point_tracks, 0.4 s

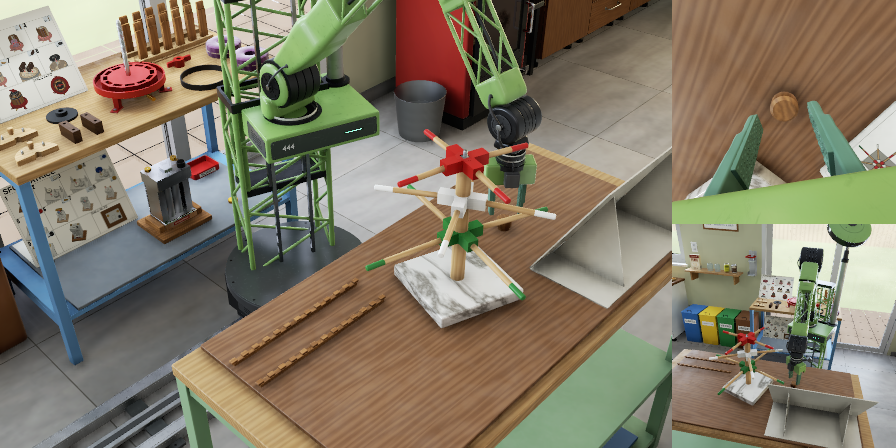R 394 -30 1900, 4 81 58, 100 -3 -2, 54. Base. Camera 1972, -4 -81 -58
0: (508.5, 166.3, 1.830)
1: (488.1, 210.7, 1.900)
2: (520.0, 209.7, 1.899)
base: (0.000, 0.000, 0.000)

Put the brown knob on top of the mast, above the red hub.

0: (507.9, 179.3, 1.849)
1: (487.7, 222.8, 1.920)
2: (519.2, 221.8, 1.918)
